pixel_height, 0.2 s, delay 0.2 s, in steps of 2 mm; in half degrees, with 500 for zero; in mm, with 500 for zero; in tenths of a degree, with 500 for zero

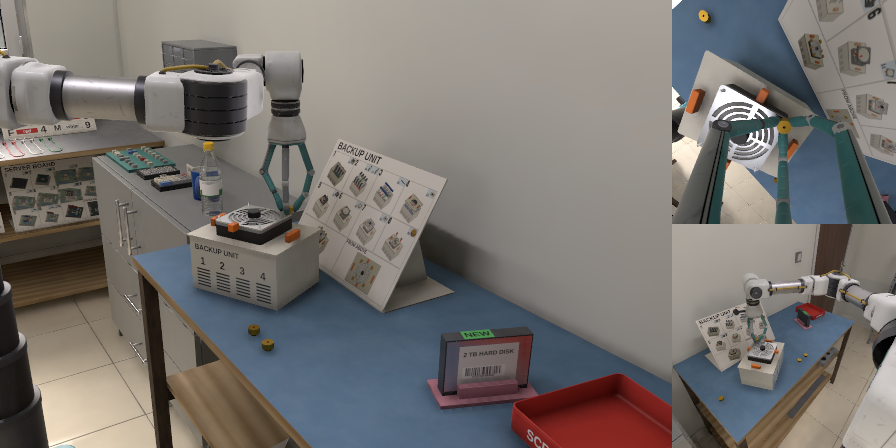R -102 465 1367, 0 100 0, 87 0 -49, 16, tips 0 -14 198, 12 8 199, -13 6 199. Base. Camera 1463, 0 35 94, 100 -1 0

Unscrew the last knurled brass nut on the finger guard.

R287206499500369500484t500516495i478484490m525491490
